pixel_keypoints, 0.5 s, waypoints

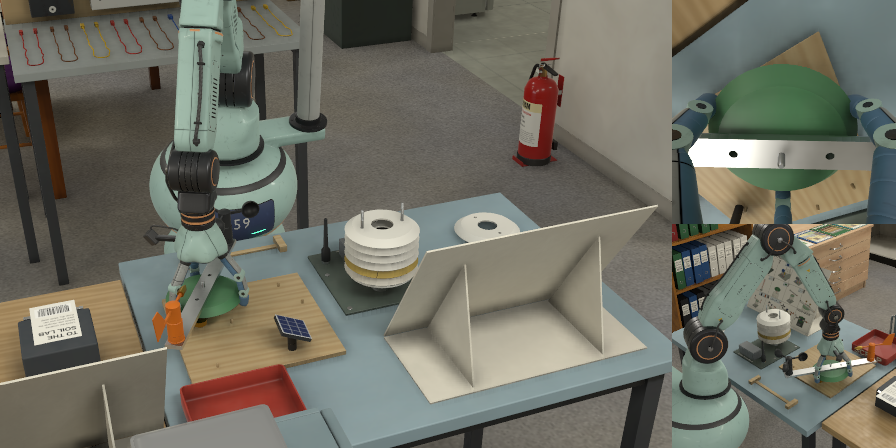R -238 129 1663, 1 88 48, 62 -38 68, 128, tips 0 -74 148, 62 35 147, -62 34 148. Base. Camera 979, 0 -87 -49

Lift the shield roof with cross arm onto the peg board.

R364524503342633506394587500t500524503i470481501m530482501 B500500500
